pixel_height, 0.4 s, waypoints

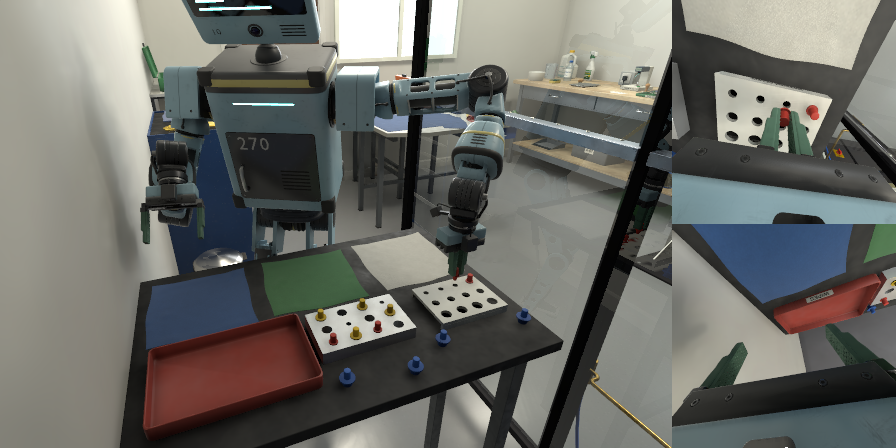R -387 432 807, 11 75 -66, 98 1 17, 110. L 297 558 839, 1 100 0, 94 0 35, 12. Base. Camera 629, -1 45 89, 100 2 0

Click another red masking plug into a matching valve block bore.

R173235197 L408280088501500501496
